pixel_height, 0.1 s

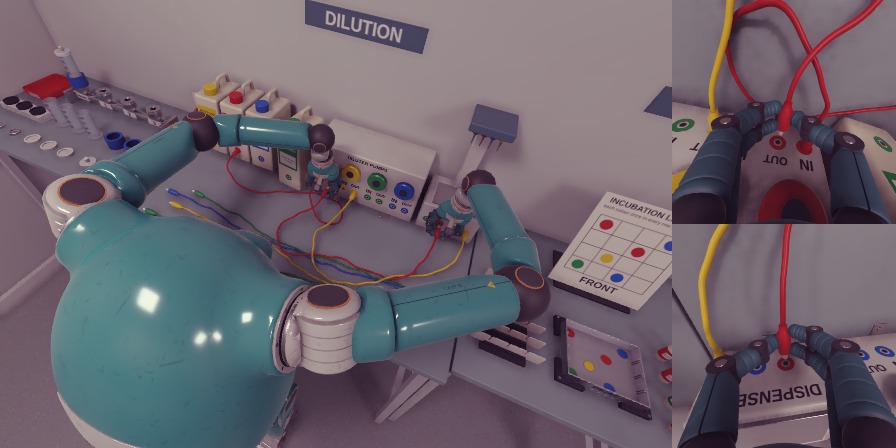R 363 724 602, -5 98 19, -92 -12 38, 9, tips 0 -13 144, 12 12 146, -12 12 146. L 23 727 742, 9 98 17, -97 5 24, 9, tips 0 15 144, 12 -10 146, -12 -13 145. Base. Camera 784, 6 76 64, 100 -8 0

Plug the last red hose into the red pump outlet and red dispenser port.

R438231059500500500491t500530482i500476488m500475487 L324190054500500500491t500472484i500526486m500523489 B500500500
